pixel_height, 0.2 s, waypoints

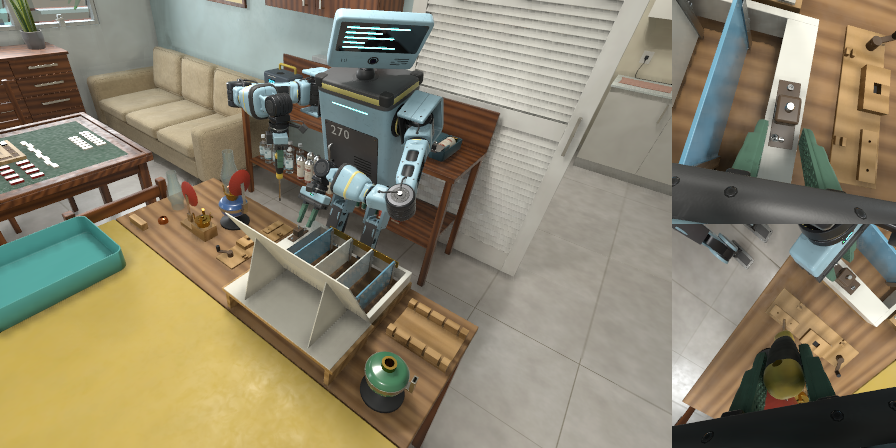R -160 631 1216, 0 100 0, 25 0 -97, 32. L -59 819 1114, -33 84 -42, -79 0 62, 34. Base. Camera 942, 4 59 80, 100 -7 0

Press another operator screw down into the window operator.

R279161311500501500468 L304223113499501501500 B500500500
